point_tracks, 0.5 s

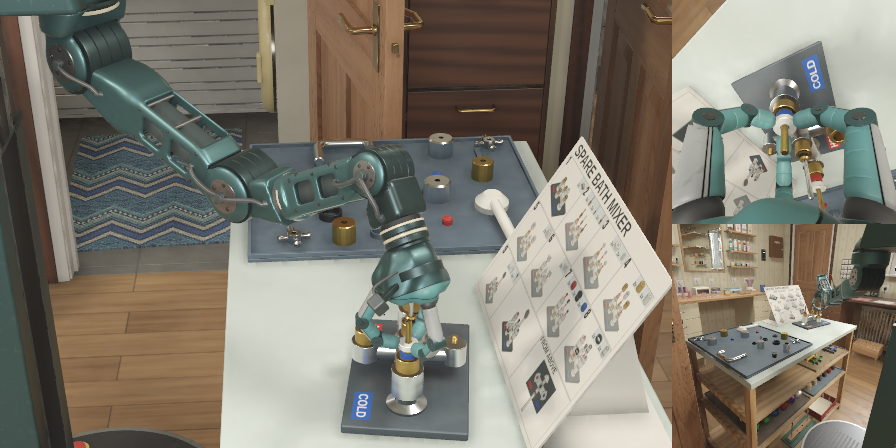R 97 165 1457, 1 88 48, -50 -41 76, 23, tips 0 -19 136, 18 10 136, -17 10 136. Base. Camera 956, -1 -88 -48
0: (410.0, 269.9, 1.399)
1: (416.8, 355.3, 1.441)
2: (399.1, 339.3, 1.473)
3: (0.000, -0.019, 0.136)
4: (0.018, 0.010, 0.136)
5: (-0.017, 0.010, 0.136)
base: (0.000, 0.000, 0.000)

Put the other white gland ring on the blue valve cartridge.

0: (410.2, 265.7, 1.396)
1: (418.4, 352.6, 1.435)
2: (398.0, 334.2, 1.473)
3: (0.000, -0.024, 0.136)
4: (0.021, 0.012, 0.135)
5: (-0.020, 0.011, 0.136)
